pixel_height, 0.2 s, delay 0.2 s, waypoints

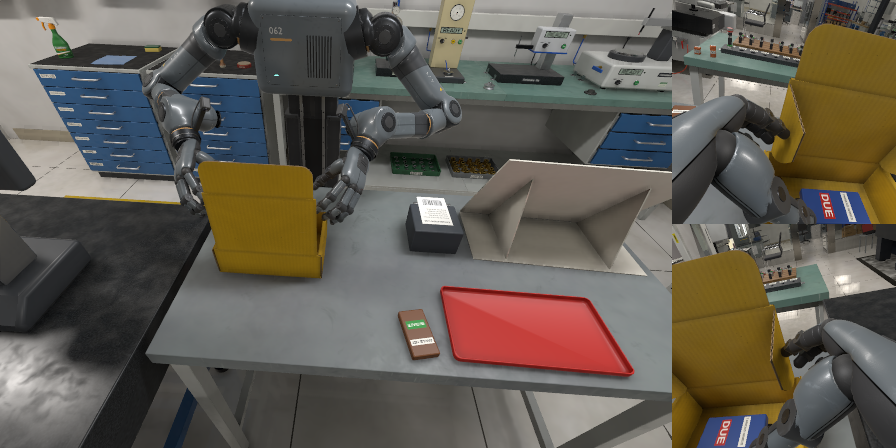R -247 418 568, 71 66 -23, -31 -1 -95, 92, tips 17 -7 123, 29 102 124, 6 101 125, -17 100 122. L -24 418 559, -73 66 -16, -21 0 98, 82, tips 17 1 124, 28 -93 126, 6 -101 125, -17 -100 121. Base. Camera 584, 2 66 75, 100 -3 0

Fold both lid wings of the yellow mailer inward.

R210191166503493510479t500512500i499489500m500488500r501490499 L329196166501508490483t500489500i499507499m500512500r501512500 B500500500
